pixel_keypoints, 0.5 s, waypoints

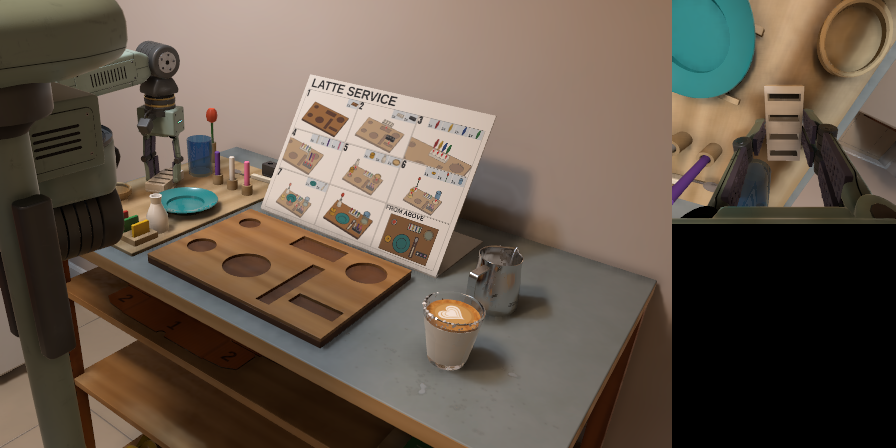R -379 -114 1373, -6 90 43, -98 -14 16, 44. Base. Camera 546, 6 -90 -43

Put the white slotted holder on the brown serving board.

R326334495341416496317411495
